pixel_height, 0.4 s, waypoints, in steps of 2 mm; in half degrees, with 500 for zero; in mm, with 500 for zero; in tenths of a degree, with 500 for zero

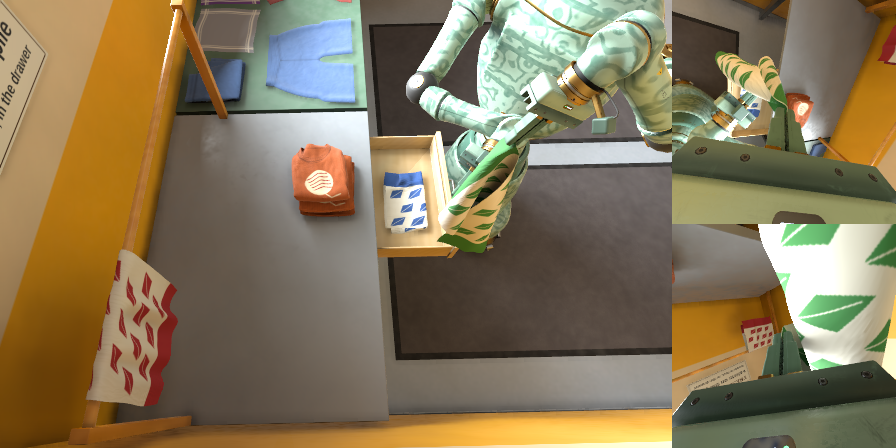R 298 845 465, -66 29 -69, 72 0 -69, 2. L 329 592 443, -42 90 -11, -91 -42 2, 2. Base. Camera 1896, -1 91 41, 100 1 0

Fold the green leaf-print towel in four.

R458193526500500500498 L513137652500500500501 B500500500
